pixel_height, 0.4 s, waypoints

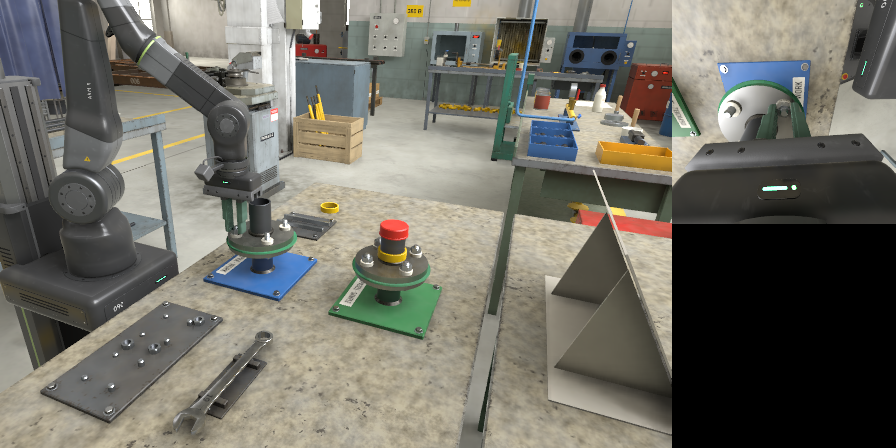R -206 401 890, -1 100 0, -95 -1 33, 19. Base. Camera 523, 1 40 92, 100 -3 0

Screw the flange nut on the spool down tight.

R235225123500501500515 B500500500
